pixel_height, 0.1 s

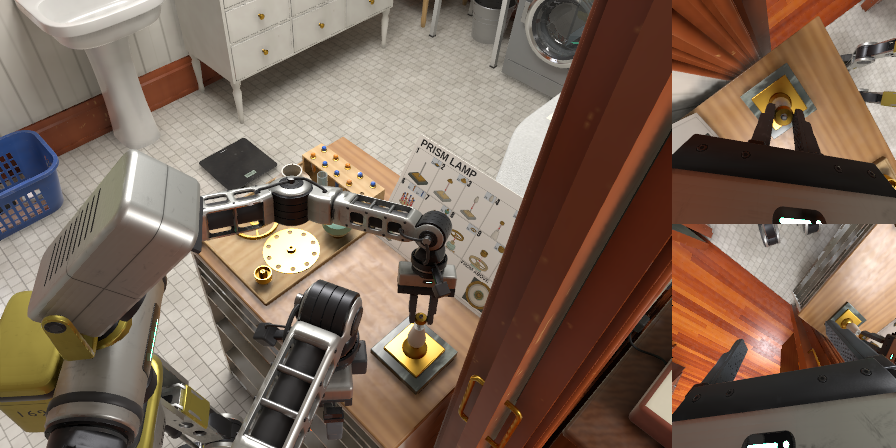R -8 752 344, 0 100 0, -5 0 100, 110. L 172 989 612, -3 95 -31, -100 0 9, 26. Base. Camera 1151, 0 75 66, 100 0 0

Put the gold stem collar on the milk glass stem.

R331389399 L420319148500500500490 B500500500
